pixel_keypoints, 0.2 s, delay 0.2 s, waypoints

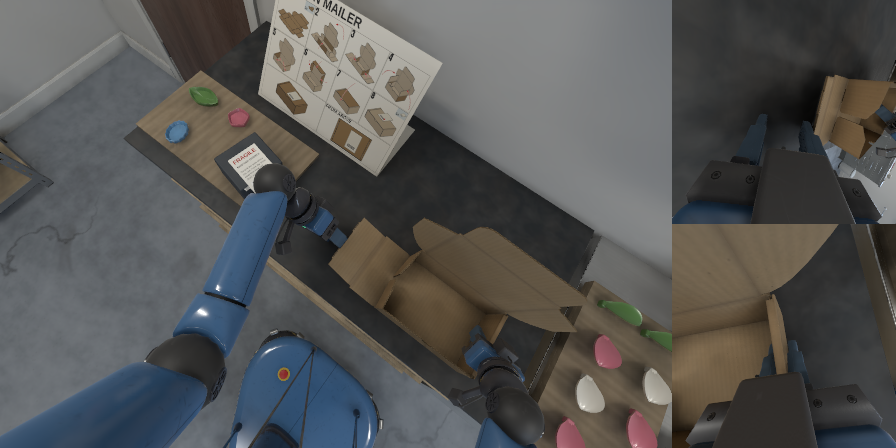R 320 249 674, 23 -18 96, 79 61 -7, 13. L -1 35 712, 49 48 73, 66 34 -67, 47. Base. Camera 726, 5 -32 -95

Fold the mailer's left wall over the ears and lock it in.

R649711514635658511643668509 L483486456529540412510527441
